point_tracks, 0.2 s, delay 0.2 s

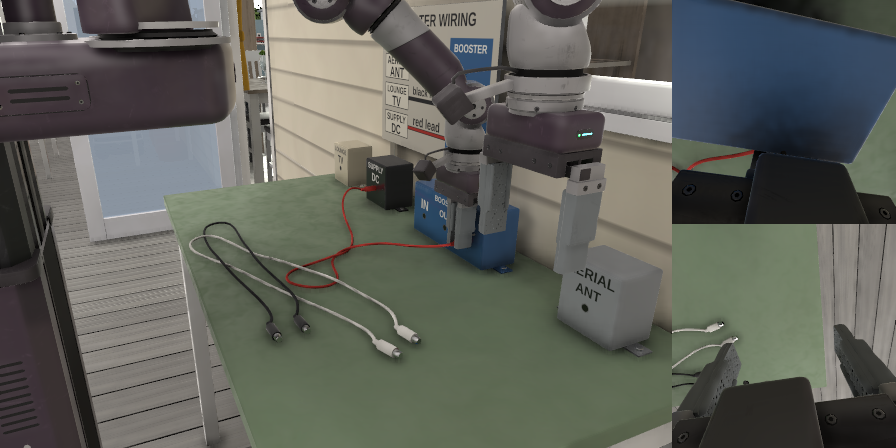R 184 13 506, 2 94 35, 39 31 -86, 94. L 207 25 886, 1 94 35, 39 32 -87, 10. Base. Camera 1145, -2 -94 -35
0: (542.0, 109.9, 0.464)
1: (489.0, 218.4, 0.555)
2: (574.1, 259.0, 0.457)
10: (463.7, 168.0, 0.844)
11: (463.7, 240.8, 0.873)
12: (453.0, 234.7, 0.899)
base: (0.000, 0.000, 0.000)

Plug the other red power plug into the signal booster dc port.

0: (543.6, 110.5, 0.465)
1: (490.4, 218.8, 0.556)
2: (575.7, 259.3, 0.457)
10: (463.9, 168.5, 0.845)
11: (463.0, 240.2, 0.878)
12: (455.9, 236.1, 0.896)
